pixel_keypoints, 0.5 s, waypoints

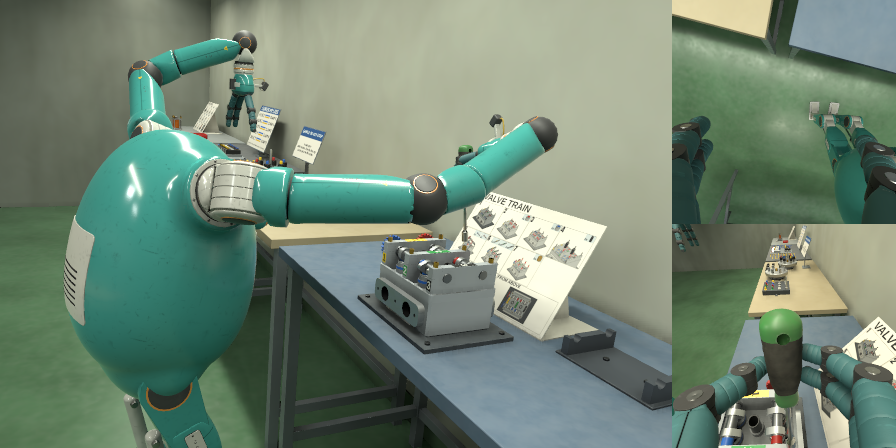R 310 -137 1342, -40 17 90, 91 -4 41, 25, tips 0 -22 146, 12 21 146, -12 21 145. L -283 -300 1714, -7 97 24, 56 24 -79, 126, tips 0 75 145, 12 -74 147, -12 -74 147. Base. Camera 1400, 7 -97 -24

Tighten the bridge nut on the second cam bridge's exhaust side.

R663397501623418503634418499t500529485i500477491m500478491 L407290500 B500500500
